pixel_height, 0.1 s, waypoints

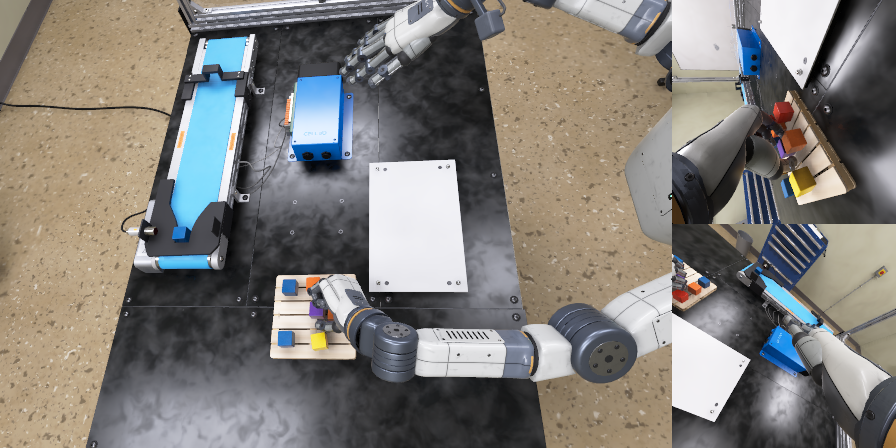R 53 527 502, 0 100 0, -100 0 4, 28, tips 56 104 75, 26 140 101, 5 153 102, -17 145 98, -40 123 85. L -120 720 168, -68 73 -5, 2 -5 -100, 18, tips 15 -24 124, 15 -70 125, 6 -44 74, -10 -40 66, -22 -39 59. Camera 753, -12 90 42, 99 13 0

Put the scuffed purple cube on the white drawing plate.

R408079226500500500501t499500500i500503496m500500500r500500500l499500500 L320310032500500500492t500495500i500505500m500500500r500500499l500500500
